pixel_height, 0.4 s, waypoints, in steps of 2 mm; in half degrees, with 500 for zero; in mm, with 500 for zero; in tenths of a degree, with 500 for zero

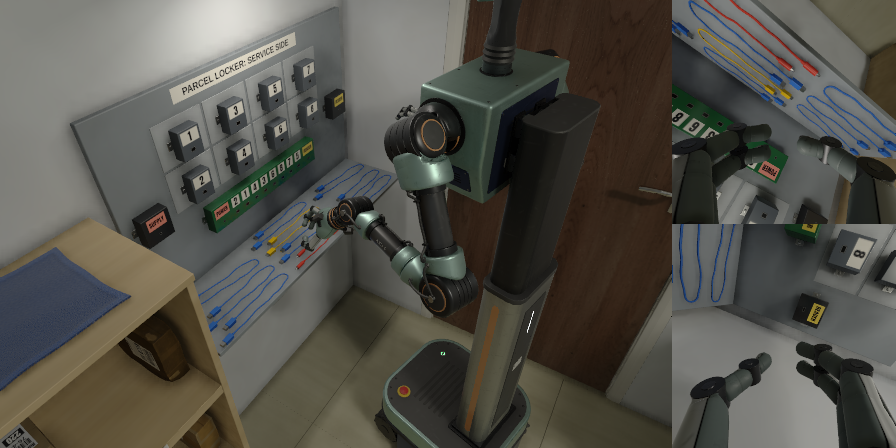R 198 760 1520, -73 21 65, -40 -90 -16, 26, tips 0 -22 145, 12 21 147, -12 21 147. L -135 870 1055, -63 64 44, -18 43 -89, 24, tips 0 21 130, 12 -20 130, -12 -20 130. Base. Camera 1849, -3 62 78, 100 5 0

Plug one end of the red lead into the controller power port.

R402119544500500500501t500500500i500500500m500500500 L304237474497463459501t500500500i500500500m500500500 B500500500
